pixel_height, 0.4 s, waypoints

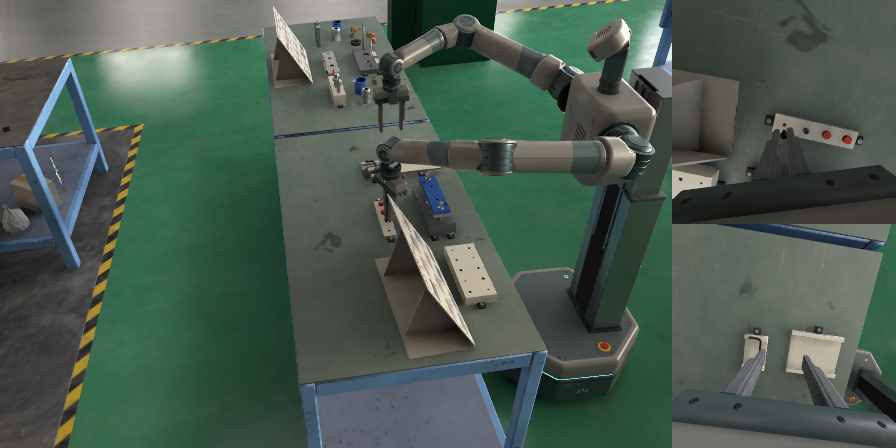R 152 1196 2050, 0 100 0, 99 0 13, 67. L 117 1277 1606, -1 100 0, -49 0 87, 12. Base. Camera 1360, -3 63 78, 100 5 0

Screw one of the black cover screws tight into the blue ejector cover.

R390126163500500500500 L406186191500447499488 B500500500
